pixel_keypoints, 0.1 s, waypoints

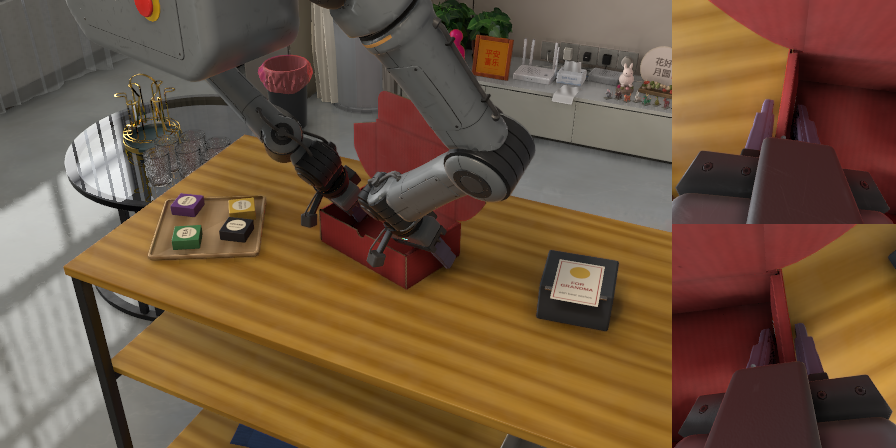R 197 62 1558, 56 52 65, 66 19 -73, 27. L 38 -29 1700, 34 39 86, 68 53 -51, 26. Base. Camera 933, -4 -84 -54

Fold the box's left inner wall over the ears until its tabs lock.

R571507503595550502612558504 L497445503524489504511474502 B501500500
